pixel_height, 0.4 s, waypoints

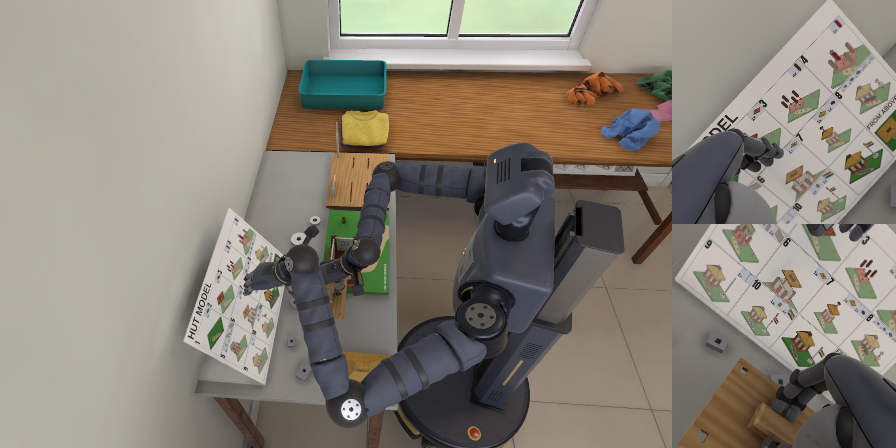R -60 1080 633, 0 100 0, -100 0 6, 19, tips 16 29 124, 23 63 125, 6 63 125, -10 42 57, -22 41 51. L -194 945 571, 0 100 0, 94 0 -33, 96, tips 15 12 123, 21 -106 124, 4 -106 125, -13 -107 122, -28 -104 102. Base. Camera 1187, -3 77 64, 100 4 0

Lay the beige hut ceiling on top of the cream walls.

R335262159501501499485t501513496i499493498m500494497r500500500l501500500 L274288243 B500500500
